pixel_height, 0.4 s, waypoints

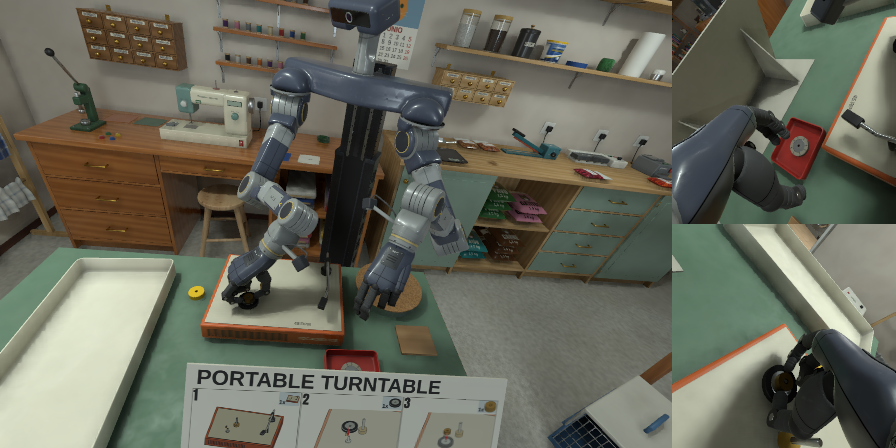R -128 573 483, -1 100 0, -90 -1 -44, 14, tips 17 26 107, 19 67 108, 6 44 68, -10 41 59, -21 40 55. L 145 483 437, 0 100 0, 53 0 85, 60, tips 15 -9 124, 24 -84 125, 6 -85 125, -10 -40 66, -22 -39 60. Base. Camera 634, 8 56 82, 99 -14 0

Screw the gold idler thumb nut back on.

R246299061501415500500t500500500i500500500m500500505r500500504l500500503 L369299152500500500501t500500500i500500500m500500500r500500500l500500499 B500500500
